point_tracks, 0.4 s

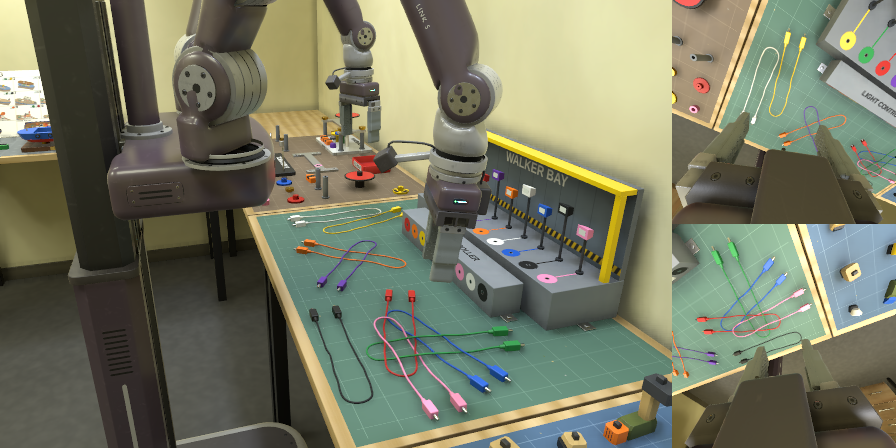R 137 50 720, -9 90 43, 1 43 -90, 49. L 58 -218 1296, 3 92 38, 58 29 -76, 94. Base. Camera 531, -1 -92 -38
0: (453.2, 176.5, 0.669)
1: (432.3, 248.1, 0.751)
2: (441.6, 273.5, 0.689)
10: (358.0, 81.7, 1.250)
11: (373.9, 136.6, 1.253)
12: (344.7, 128.9, 1.339)
base: (0.000, 0.000, 0.000)

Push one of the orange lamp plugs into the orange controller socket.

0: (442.9, 200.8, 0.668)
1: (421.8, 271.0, 0.746)
2: (423.4, 293.0, 0.696)
10: (345.6, 103.9, 1.215)
11: (359.3, 156.1, 1.248)
12: (336.8, 155.0, 1.269)
